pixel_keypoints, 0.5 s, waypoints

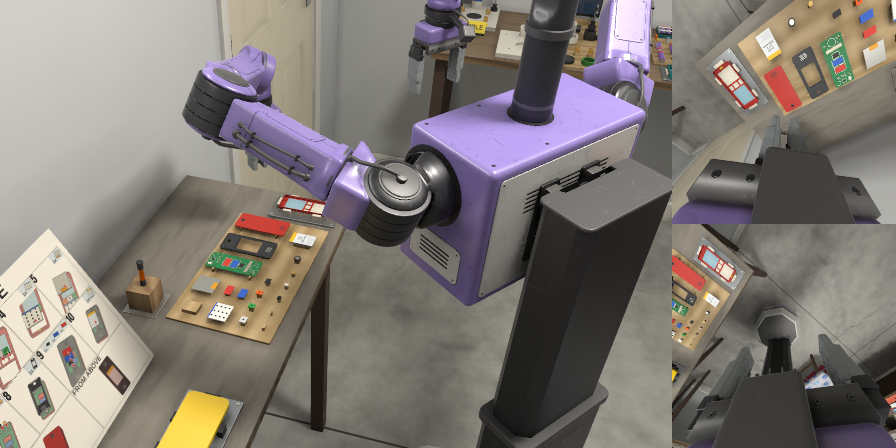R 199 -289 1386, -2 80 61, 82 -33 47, 94. L -166 -133 1453, -3 80 60, -85 30 -43, 13. Base. Camera 962, 3 -80 -61

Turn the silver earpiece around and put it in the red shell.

R603200500 L446353565444427561449418564 B500500500
